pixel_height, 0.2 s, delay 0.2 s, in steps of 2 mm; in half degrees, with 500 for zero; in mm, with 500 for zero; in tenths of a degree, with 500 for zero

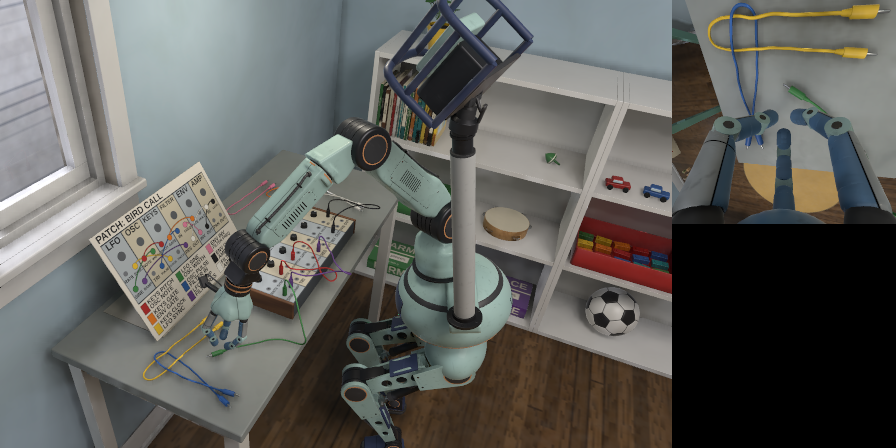R -198 974 878, -24 96 -12, 85 27 46, 18, tips 0 -16 146, 15 9 147, -15 8 147. Base. Camera 1787, 4 58 81, 100 -7 0

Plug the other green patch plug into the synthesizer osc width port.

R217345385500499500499t500501500i500500500m500500500
